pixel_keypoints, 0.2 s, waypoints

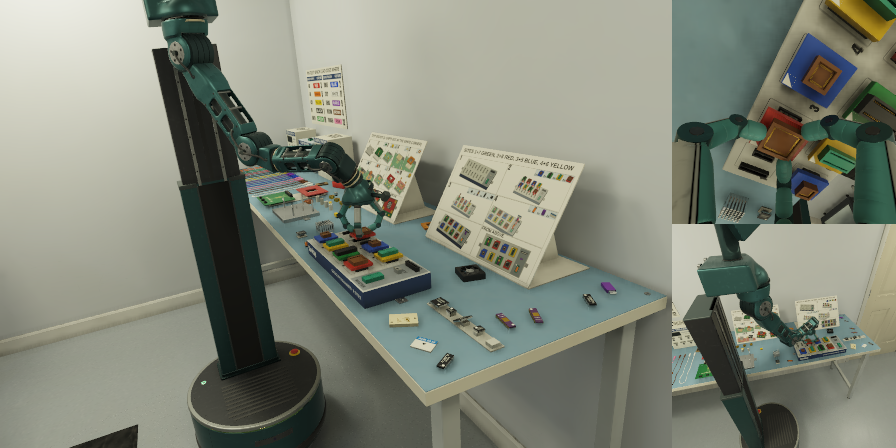R 73 28 1262, 10 94 32, -93 20 -32, 43, tips 0 -30 136, 26 15 137, -26 15 137. Base. Camera 509, -11 -94 -32

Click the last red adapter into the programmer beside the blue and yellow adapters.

R521454499532510498516516502t500501500i494496497m507497497 B500500500
